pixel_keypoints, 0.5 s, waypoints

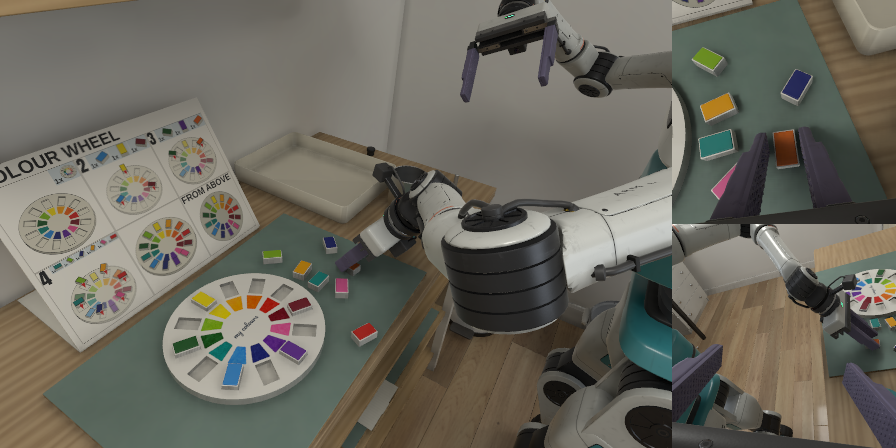R 305 -254 781, -29 89 -36, -76 2 65, 128. L 27 68 833, -47 43 78, 66 -42 63, 33. Base. Camera 576, 4 -81 -58

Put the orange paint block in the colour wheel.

L546510497516544485510552509
